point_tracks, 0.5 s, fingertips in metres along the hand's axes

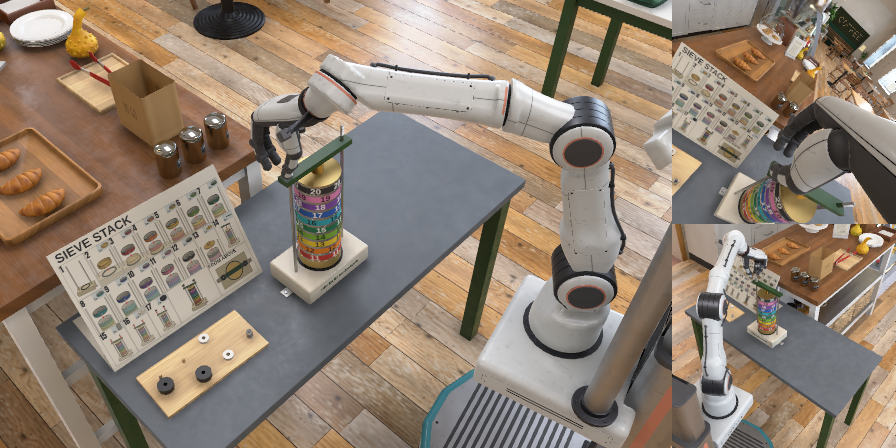R -116 -120 1375, -4 68 74, -72 -53 45, 23, tips 22 44 177, 34 88 178, 9 88 177, -15 58 87, -31 57 78. Base. Camera 1303, 0 -70 -72
0: (276.1, 117.3, 1.286)
1: (285.0, 169.2, 1.365)
2: (270.7, 158.9, 1.384)
3 thumb: (0.022, 0.044, 0.177)
4 index: (0.034, 0.088, 0.178)
5 middle: (0.009, 0.088, 0.177)
6 ring: (-0.015, 0.058, 0.087)
7 little: (-0.031, 0.057, 0.078)
base: (0.000, 0.000, 0.000)

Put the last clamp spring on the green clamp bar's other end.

0: (244.7, 160.5, 1.306)
1: (255.6, 209.6, 1.384)
2: (241.9, 198.8, 1.404)
6 ring: (-0.014, 0.058, 0.092)
7 little: (-0.030, 0.056, 0.084)
